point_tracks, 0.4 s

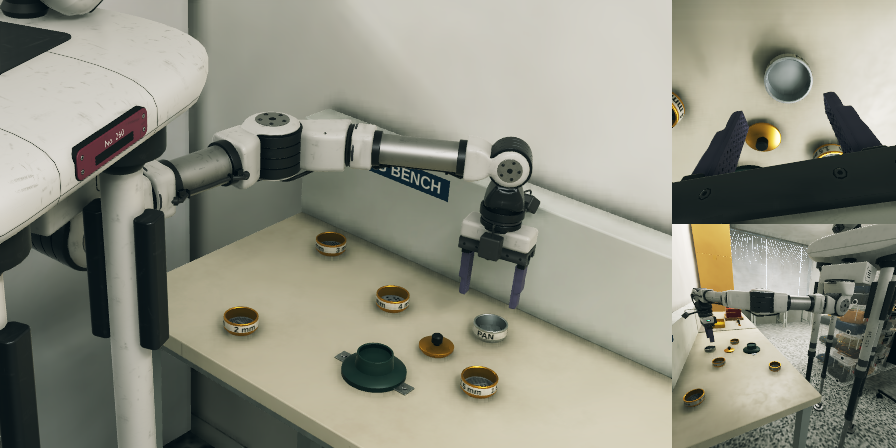R 245 109 1776, -8 90 42, 89 26 -38, 73. Base. Camera 978, 5 -89 -46
0: (499.4, 223.4, 1.725)
1: (461.2, 283.2, 1.793)
2: (516.2, 299.7, 1.758)
base: (0.000, 0.000, 0.000)

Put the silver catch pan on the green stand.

0: (507.9, 240.1, 1.737)
1: (471.3, 296.8, 1.812)
2: (524.7, 314.9, 1.773)
